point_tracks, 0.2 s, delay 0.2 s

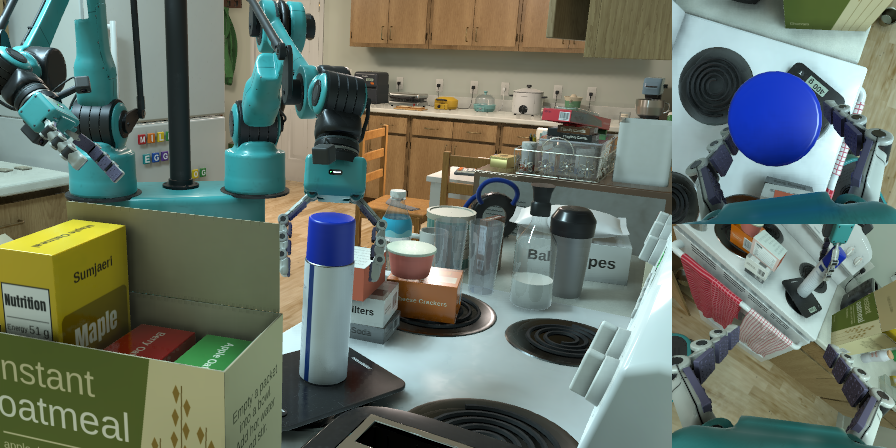R -386 -85 1098, 70 69 -17, -14 -9 -99, 116. L -9 68 895, -5 98 -21, -100 -6 -1, 106. Camera 464, 3 -97 -25
0: (54.8, 122.8, 1.118)
1: (119.9, 177.8, 1.165)
2: (79.6, 163.7, 1.031)
10: (333.4, 187.7, 0.921)
11: (281.6, 271.0, 0.894)
12: (375.4, 276.4, 0.896)

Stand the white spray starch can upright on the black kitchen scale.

0: (54.8, 122.7, 1.118)
1: (119.8, 177.7, 1.165)
2: (79.6, 163.5, 1.031)
10: (336.5, 124.5, 0.944)
11: (286.1, 203.8, 0.918)
12: (377.5, 209.2, 0.919)
